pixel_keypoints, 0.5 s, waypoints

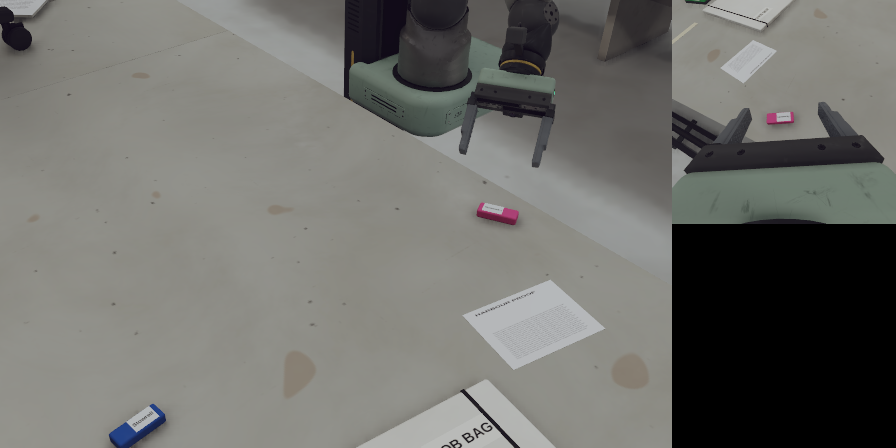R 243 -108 1114, -28 93 -22, -93 -21 30, 97. Base. Camera 693, 1 -79 -61

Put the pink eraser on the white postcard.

R688300519708418520629392521
